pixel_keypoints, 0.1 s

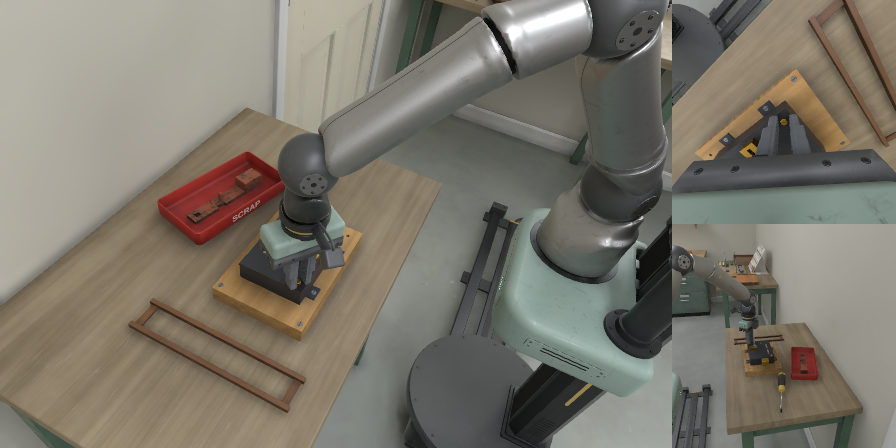R -58 83 727, -12 69 71, -86 29 -43, 14. Camera 665, 12 -69 -72

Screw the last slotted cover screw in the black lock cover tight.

R467499500468568505455589495
